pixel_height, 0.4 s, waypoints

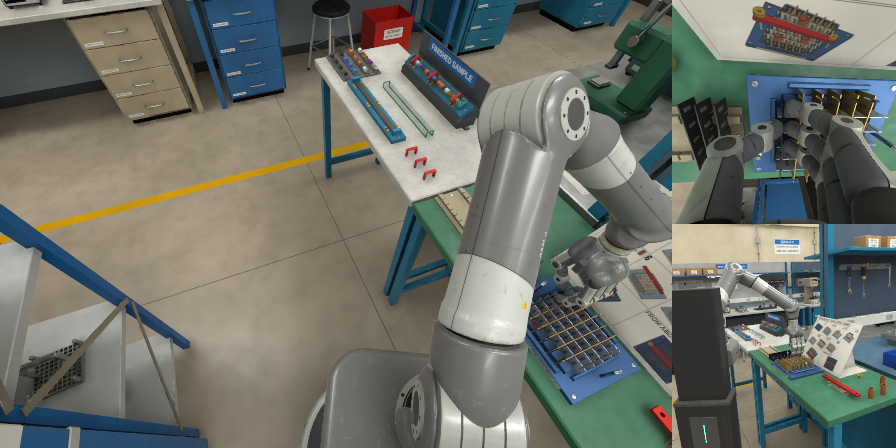R 590 741 329, 4 100 -9, 35 -9 -93, 0, tips 0 -13 175, 30 11 177, 0 11 178, -30 11 178. Base. Camera 816, 0 81 58, 100 0 0

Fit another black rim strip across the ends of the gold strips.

R560267119499500499503t500499500i500502500m500502500r500502500 B500500500
